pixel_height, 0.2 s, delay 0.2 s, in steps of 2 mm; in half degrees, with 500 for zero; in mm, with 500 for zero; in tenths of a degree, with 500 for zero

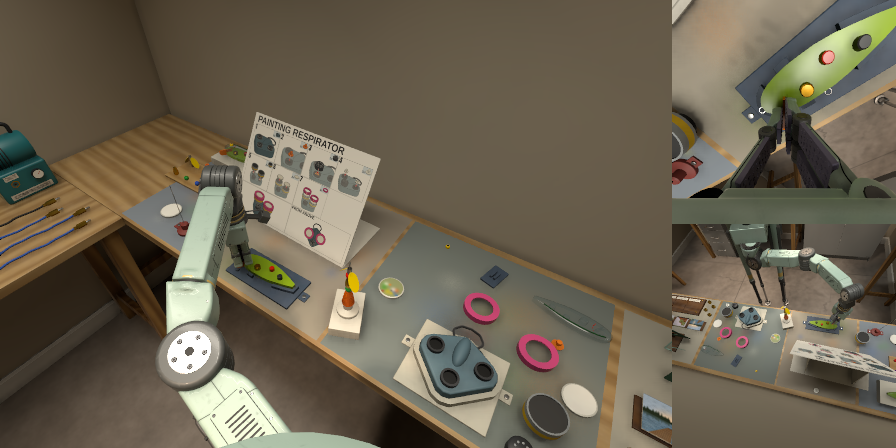R -235 684 611, -1 100 2, 32 3 -95, 2. Base. Camera 1568, 0 68 74, 100 -1 0

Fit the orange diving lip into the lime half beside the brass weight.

R242258442500500500515 B500500500
